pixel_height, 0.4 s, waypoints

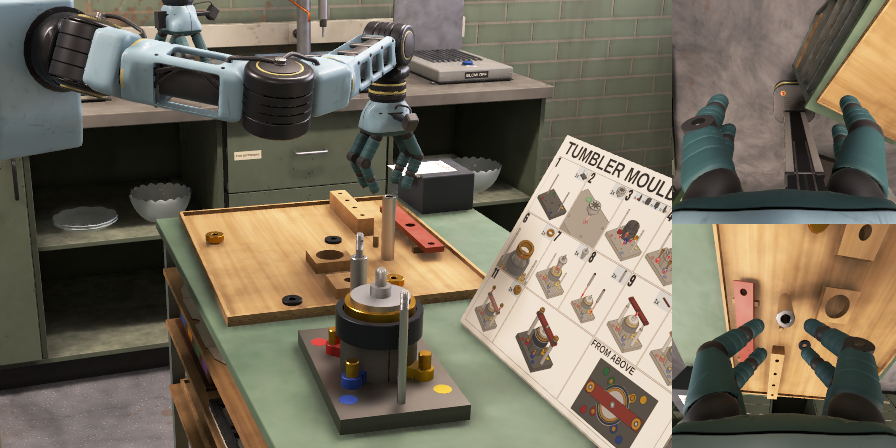R 84 438 1502, 0 100 0, -91 0 -42, 40, tips 19 -28 131, 19 28 131, -19 28 132, -19 -28 131. L -295 329 1838, 0 100 0, 68 0 -73, 112, tips 19 66 131, 19 -66 131, -19 -66 131, -19 66 131. Base. Camera 576, 0 32 95, 100 -1 0

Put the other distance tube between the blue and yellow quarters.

R383203098500500500499t500499499i500500500m500500500r500500500 L180074247 B500500500
